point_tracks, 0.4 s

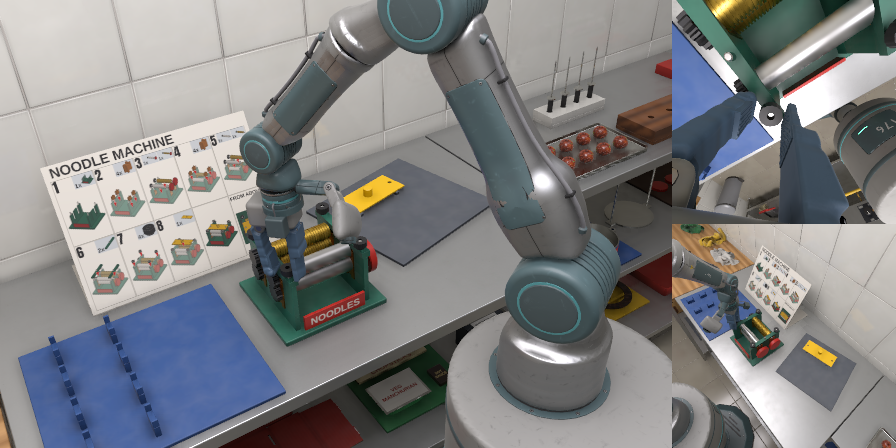R -70 82 1256, 13 83 54, 94 7 -33, 34. Base. Camera 928, -5 -82 -57
0: (283.6, 212.0, 1.192)
1: (280.6, 268.2, 1.265)
2: (309.2, 271.1, 1.248)
base: (0.000, 0.000, 0.000)

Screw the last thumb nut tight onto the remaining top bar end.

0: (283.0, 211.0, 1.194)
1: (280.8, 271.4, 1.258)
2: (308.2, 259.3, 1.274)
